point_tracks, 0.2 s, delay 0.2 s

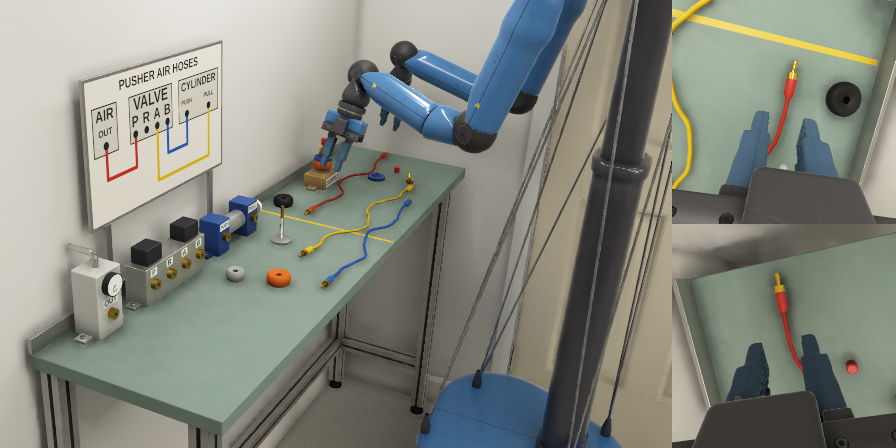R 154 -288 2294, -12 72 68, 88 39 -26, 30. L -12 -145 1944, -34 92 21, -88 -39 26, 26. Base. Camera 775, 6 -91 -40
0: (396.3, 86.5, 2.212)
1: (381.2, 118.6, 2.300)
2: (396.9, 124.9, 2.288)
10: (347.4, 116.1, 1.919)
11: (321.9, 159.5, 1.950)
12: (338.6, 166.5, 1.938)
base: (0.000, 0.000, 0.000)

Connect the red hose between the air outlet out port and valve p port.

0: (387.4, 105.7, 2.277)
1: (378.4, 138.2, 2.364)
2: (392.7, 142.3, 2.349)
10: (328.1, 142.9, 1.942)
11: (307.4, 188.2, 1.968)
12: (324.2, 193.4, 1.953)
base: (0.001, 0.000, 0.000)
